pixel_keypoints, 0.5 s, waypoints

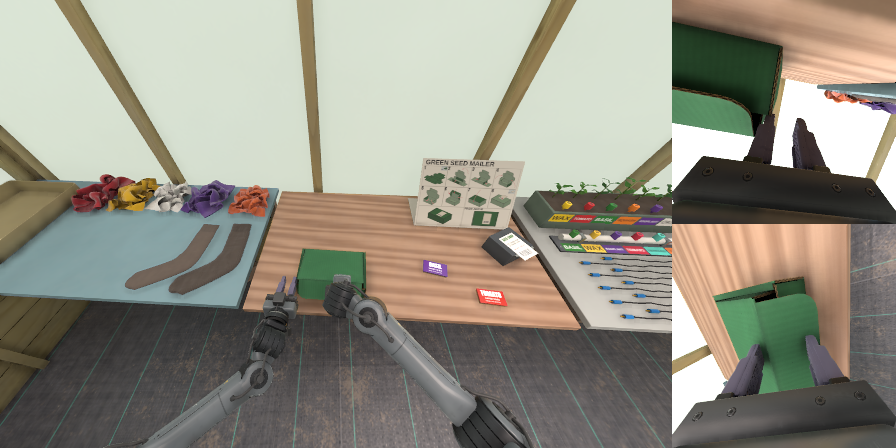R 21 209 762, 5 13 99, -7 99 -13, 57. L -160 195 786, 9 -59 80, -100 -6 7, 26. Base. Camera 801, 0 -68 -74

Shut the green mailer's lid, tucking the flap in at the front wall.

R504613532506587526504618528 L442632502448585502458587503 B500500500
